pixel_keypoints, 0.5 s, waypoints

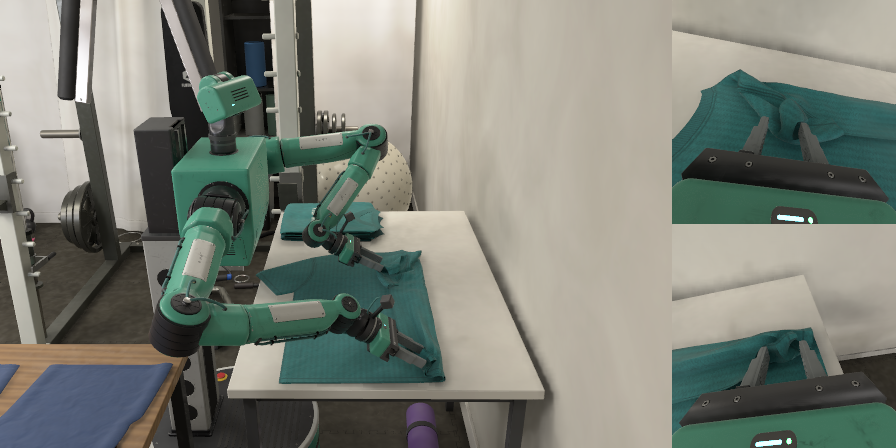R 189 300 1381, 86 48 18, -3 39 -92, 45. L 127 117 1807, 89 42 16, -3 40 -92, 45. Base. Camera 1657, -2 -92 -39

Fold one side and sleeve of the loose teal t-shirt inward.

R526628480565660485567685485 L498507488529548492529533492
